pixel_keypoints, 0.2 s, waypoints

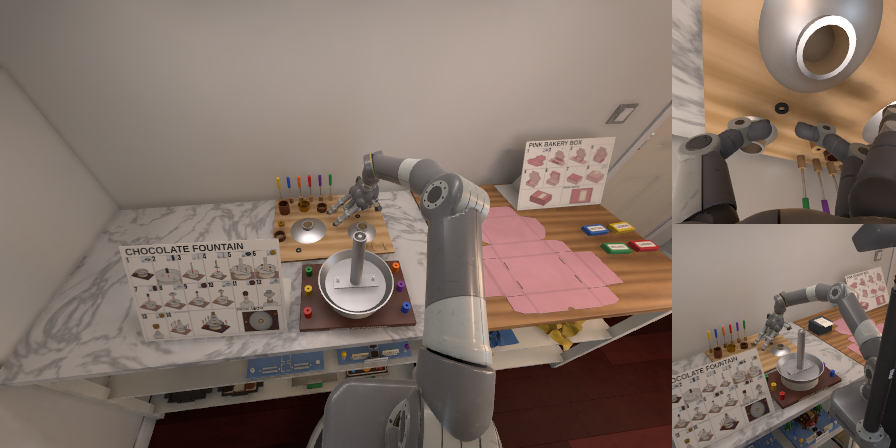R 94 -59 1085, -15 50 85, -89 32 -34, 28, tips 0 -27 158, 30 125 157, 0 24 160, -30 125 157. Base. Camera 782, 0 -70 -71

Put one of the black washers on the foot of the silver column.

R527455507524478504517482508t500501500i500500501m500500500r500501499 B500500500
